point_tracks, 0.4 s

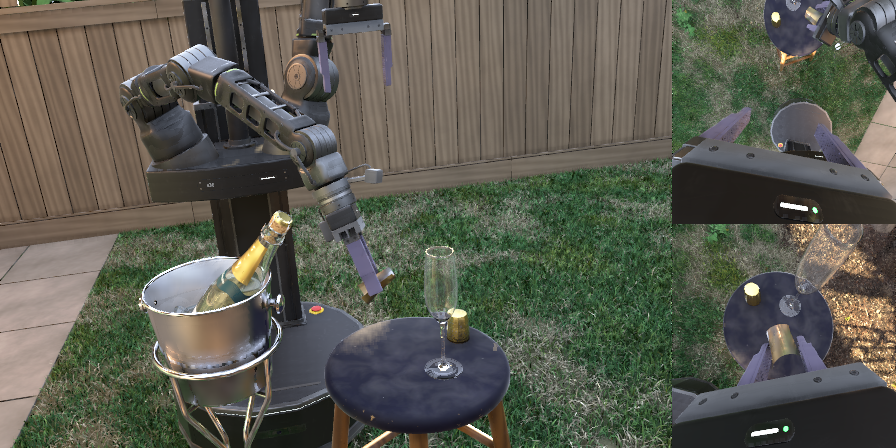R 67 105 1091, 41 91 3, -10 8 -99, 45. L 43 -282 1249, 9 93 35, -99 13 -11, 110. Camera 1229, -9 -93 -35
0: (345.1, 220.3, 1.087)
1: (374.0, 280.0, 1.123)
2: (372.5, 286.6, 1.059)
10: (351.5, 18.5, 1.207)
11: (324.1, 85.2, 1.242)
12: (388.2, 77.9, 1.256)

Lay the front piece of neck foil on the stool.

0: (360.0, 247.1, 1.140)
1: (379.2, 305.3, 1.181)
2: (381.3, 312.8, 1.118)
10: (351.5, 18.5, 1.207)
11: (324.2, 85.2, 1.242)
12: (388.2, 78.0, 1.256)
